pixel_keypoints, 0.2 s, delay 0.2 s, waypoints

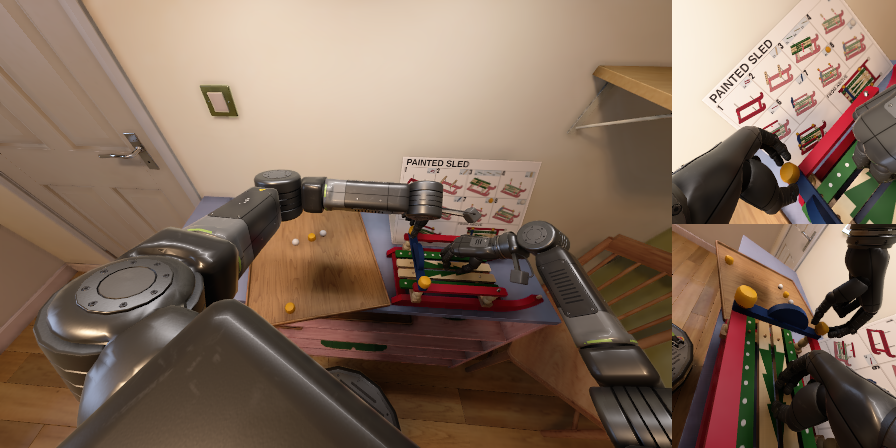R 345 127 656, 0 65 76, -83 -42 36, 15, tips 15 32 124, 24 62 125, 6 63 125, -10 40 66, -22 39 59. L 232 13 663, 2 67 75, -34 71 -62, 32, tips 15 -23 124, 23 -70 125, 6 -70 125, -10 -40 64, -21 -39 59. Base. Head 34 49. Camera 657, 0 -66 -75

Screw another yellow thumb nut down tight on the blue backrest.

R634536519623576513607564518t497490503i500501500m500500500r500500500l500500499 L589461499581514504575498497t500500500i500500500r500500501l501500499 B500500500 E499500
